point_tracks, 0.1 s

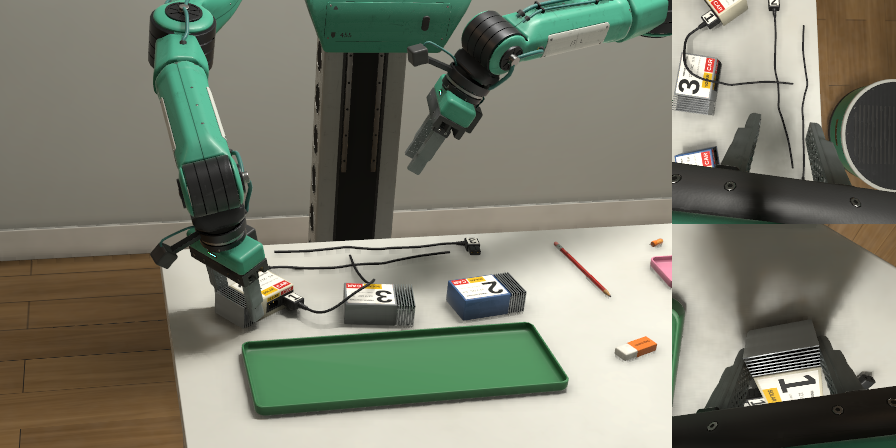R -138 111 1596, 12 77 63, -73 -36 58, 60. L 120 -100 1682, -51 77 39, -1 -46 89, 44. Camera 865, 5 -89 -46
0: (222.5, 236.4, 1.521)
1: (257.1, 312.1, 1.573)
2: (219.3, 289.6, 1.619)
10: (458.7, 91.8, 1.635)
11: (413.1, 148.1, 1.710)
12: (416.2, 165.6, 1.654)

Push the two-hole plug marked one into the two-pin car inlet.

0: (222.8, 237.4, 1.522)
1: (254.9, 311.5, 1.577)
2: (221.8, 291.9, 1.618)
10: (458.8, 91.8, 1.635)
11: (413.2, 148.1, 1.710)
12: (416.3, 165.5, 1.654)
